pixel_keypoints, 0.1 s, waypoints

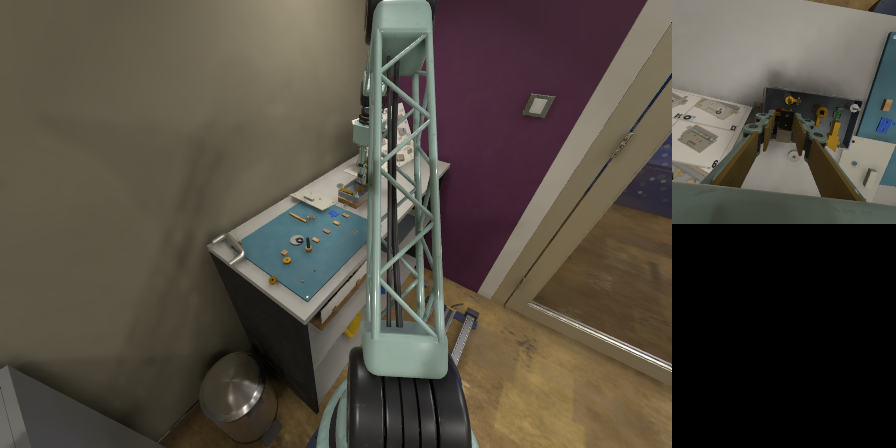R 132 -212 1137, 0 77 63, -61 50 -62, 35. Head -53 39. Camera 618, 0 -77 -63

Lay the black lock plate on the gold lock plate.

R530391502530427498526432506 E503497
